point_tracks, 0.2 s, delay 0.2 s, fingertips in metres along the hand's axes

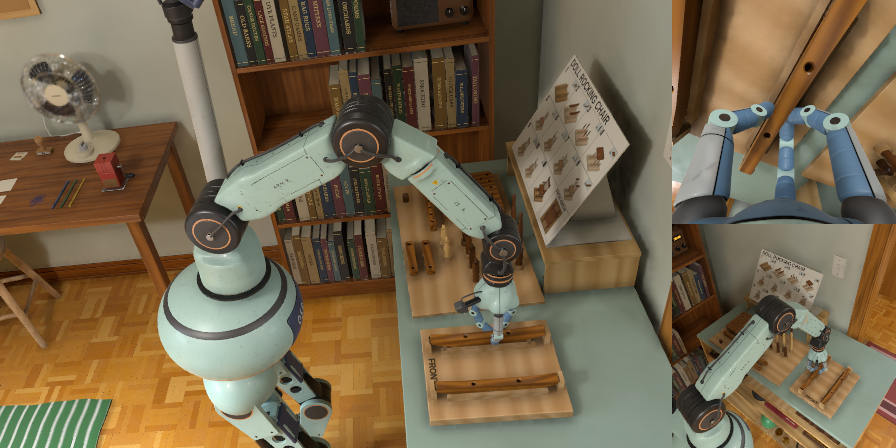R 340 232 1403, 8 81 58, 5 -58 81, 13, tips 0 -21 147, 8 8 143, -7 8 144. Base. Camera 1165, -15 -76 -63
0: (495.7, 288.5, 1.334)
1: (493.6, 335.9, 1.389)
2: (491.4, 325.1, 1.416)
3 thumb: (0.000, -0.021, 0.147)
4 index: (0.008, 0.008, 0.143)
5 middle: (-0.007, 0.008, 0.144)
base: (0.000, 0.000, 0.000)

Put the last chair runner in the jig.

0: (495.6, 291.6, 1.340)
1: (493.5, 338.6, 1.396)
2: (491.4, 328.1, 1.422)
3 thumb: (0.000, -0.022, 0.147)
4 index: (0.010, 0.009, 0.143)
5 middle: (-0.008, 0.009, 0.144)
